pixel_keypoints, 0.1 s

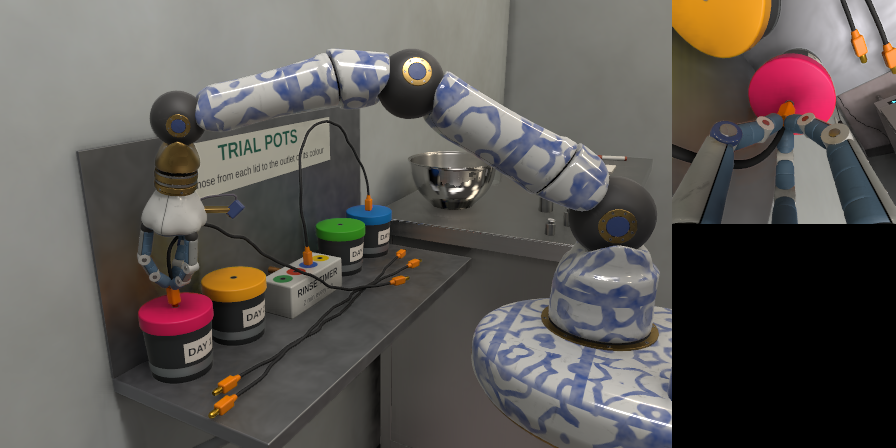R -251 83 871, -15 90 41, -14 39 -91, 3, tips 0 -10 146, 7 5 146, -8 6 146. Base. Camera 484, -2 -96 -29

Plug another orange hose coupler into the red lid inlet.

R341477502345570520330596483t500530478i464478463m533479466 B500500500
